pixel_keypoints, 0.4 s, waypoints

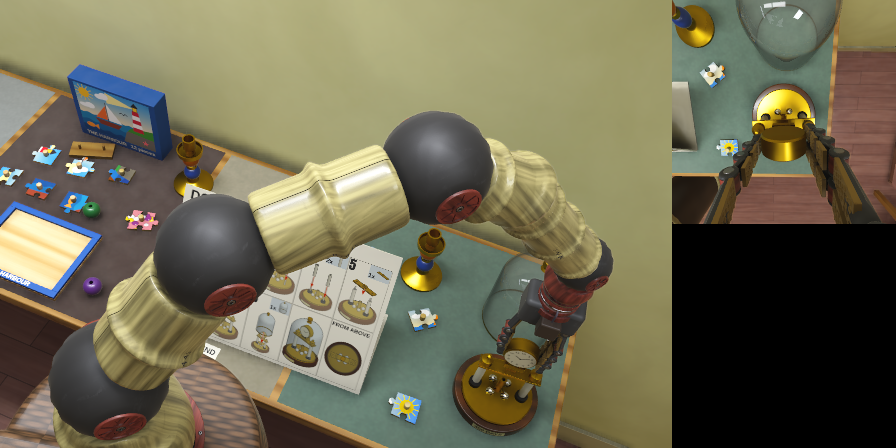R 326 221 1202, -9 60 79, 95 30 -13, 58. Base. Camera 1245, 9 -61 -79

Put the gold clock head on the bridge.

R705639505665682504702699506 B500500500
